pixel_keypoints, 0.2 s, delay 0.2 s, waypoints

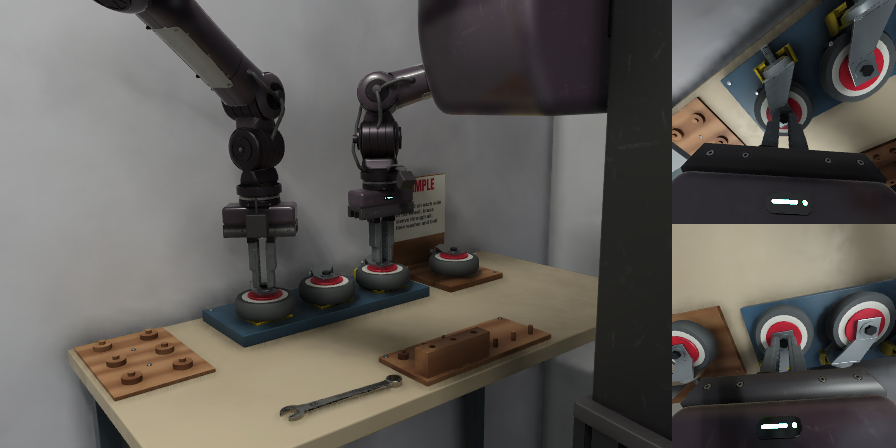R 83 55 1129, 4 98 20, -86 13 -49, 11. L -114 87 994, 3 98 20, 100 -2 -4, 11. Base. Camera 1202, -3 -98 -20

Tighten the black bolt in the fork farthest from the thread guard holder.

R543446501555542498533546503 L424471500432583496423581505 B500500500
